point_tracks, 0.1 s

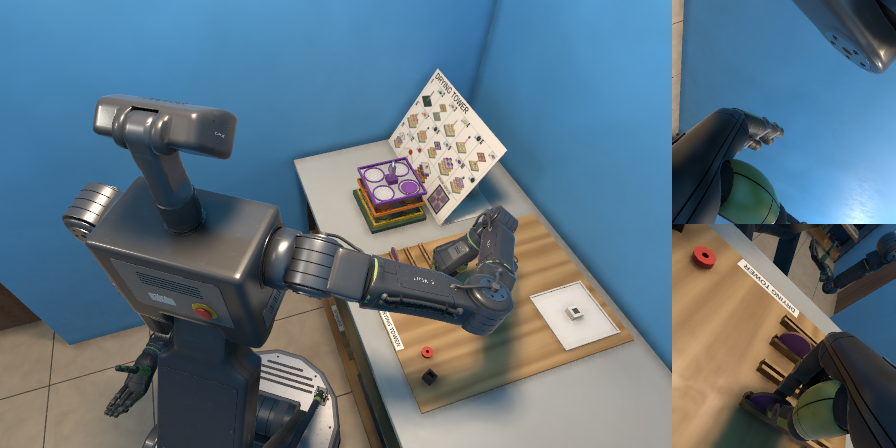R 289 147 1179, -1 57 82, -95 24 -18, 0, tips 15 38 125, 16 54 126, 6 43 74, -10 40 66, -21 39 60. L -565 432 1149, -34 -4 -94, 7 -100 2, 96, tips 15 12 123, 21 -106 124, 4 -106 125, -13 -107 122, -28 -104 102. Base. Camera 1854, -1 -64 -77
0: (454.0, 255.2, 1.080)
1: (447.2, 277.5, 1.180)
2: (440.3, 279.5, 1.177)
3: (0.015, 0.038, 0.125)
4: (0.016, 0.054, 0.126)
5: (0.006, 0.043, 0.074)
6: (-0.010, 0.040, 0.066)
7: (-0.021, 0.039, 0.060)
10: (150.8, 376.5, 1.262)
11: (118.5, 367.3, 1.150)
12: (115.1, 412.2, 1.149)
13: (0.015, 0.012, 0.123)
14: (0.021, -0.106, 0.124)
15: (0.004, -0.106, 0.125)
16: (-0.013, -0.107, 0.122)
17: (-0.028, -0.104, 0.102)
base: (0.000, 0.000, 0.000)

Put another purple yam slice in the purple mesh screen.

0: (454.2, 253.8, 1.077)
1: (447.4, 276.3, 1.177)
2: (440.5, 278.2, 1.174)
3: (0.016, 0.048, 0.121)
4: (0.018, 0.045, 0.122)
5: (0.006, 0.043, 0.071)
6: (-0.010, 0.040, 0.063)
7: (-0.021, 0.039, 0.056)
10: (150.9, 376.5, 1.262)
11: (118.6, 367.3, 1.151)
12: (115.2, 412.2, 1.148)
